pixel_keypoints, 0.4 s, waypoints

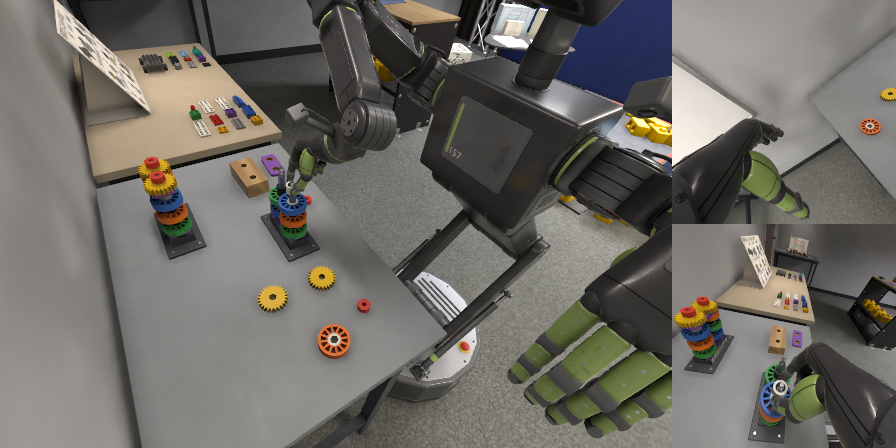R -86 -79 628, -45 71 54, -32 -70 64, 10, tips 15 28 124, 16 61 125, 7 44 67, -10 40 60, -20 38 54. L 203 104 278, -7 70 72, 84 -34 41, 96, tips 15 12 123, 21 -106 124, 4 -106 125, -13 -107 122, -28 -104 102. Base. Camera 565, 7 -70 -71

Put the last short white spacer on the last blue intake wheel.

R481380532458459534455449523t501506499i501494498m500500501r500500500l501500500 L843550501 B500500500
